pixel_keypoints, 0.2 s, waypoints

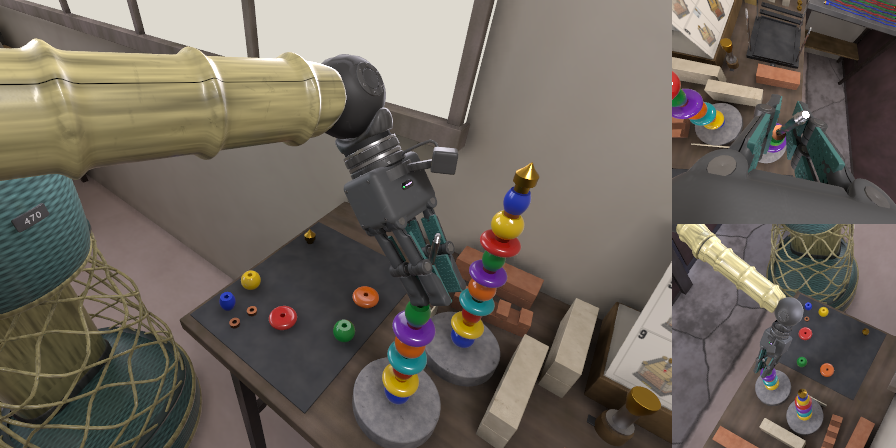R 112 69 422, 44 89 9, -71 41 -57, 18. Camera 605, 3 -79 -61

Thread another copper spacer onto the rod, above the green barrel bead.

R549461516605582525580615510
